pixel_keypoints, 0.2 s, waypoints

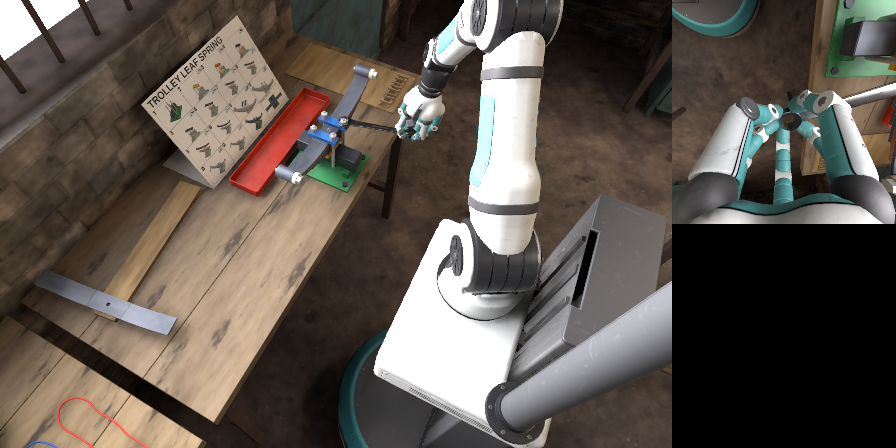R 211 -248 1234, -11 52 85, -13 -85 50, 18, tips 0 -15 145, 23 -9 145, 14 19 145, -8 9 144, -11 -5 146. Base. Camera 1923, 0 -53 -85

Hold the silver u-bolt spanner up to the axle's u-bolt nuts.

R588306507578360510576351503t502511493i473514481m489474482r514496493l510503494 B500500500
